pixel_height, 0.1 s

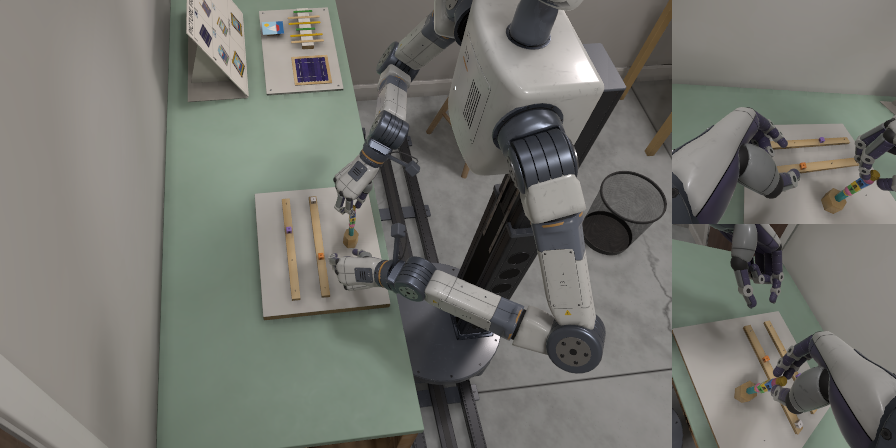R 86 1202 851, 0 100 2, -75 1 -66, 12, tips 15 33 124, 23 57 125, 6 63 125, -10 42 56, -22 42 51. L 63 1196 712, -17 67 72, 97 0 23, 20, tips 15 -22 124, 15 -71 126, 6 -43 74, -10 -41 66, -21 -39 59. Base. Camera 1388, 3 83 55, 100 -3 0

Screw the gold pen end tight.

R353206187499446499499t500499500i500502500m500500500r500500501l500499502 L344254192500500500501t500500500i500500500m500500500r500500500l500500500 B500500500
